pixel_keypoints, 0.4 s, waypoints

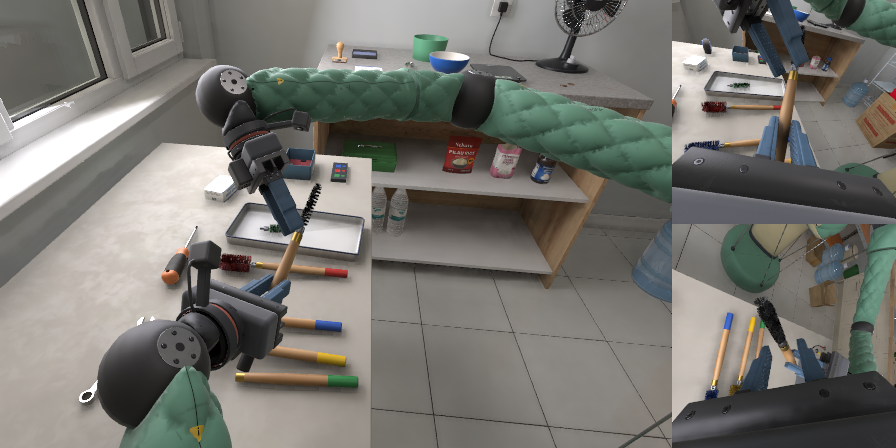R -67 0 544, 44 90 -1, 34 -18 -92, 36. L -85 87 514, 34 -20 92, 92 26 -28, 17. Camera 577, 4 -81 -59

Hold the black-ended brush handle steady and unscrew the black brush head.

R418390503450504502458494503 L384649503445594507432588497
